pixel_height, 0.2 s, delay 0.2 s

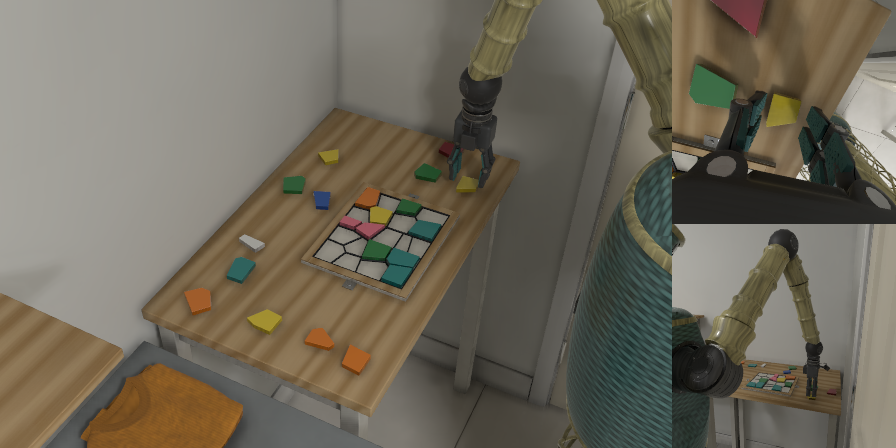R 292 1129 1456, 0 100 0, 90 -1 -43, 55. Base. Camera 1173, 0 66 75, 100 1 0

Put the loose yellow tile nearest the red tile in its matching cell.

R469174034500500500500 B500500500
